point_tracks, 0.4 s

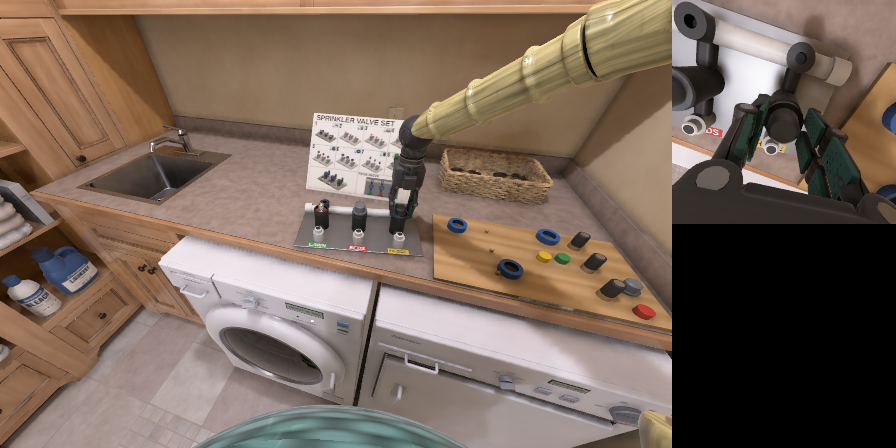R 202 -50 761, 0 77 64, 99 7 -8, 42. Base. Camera 558, 0 -76 -65
0: (407.3, 172.0, 0.684)
1: (389.8, 206.1, 0.763)
2: (410.2, 207.4, 0.758)
base: (0.000, 0.000, 0.000)

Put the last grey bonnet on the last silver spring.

0: (409.7, 163.7, 0.666)
1: (391.6, 199.5, 0.746)
2: (412.4, 200.8, 0.741)
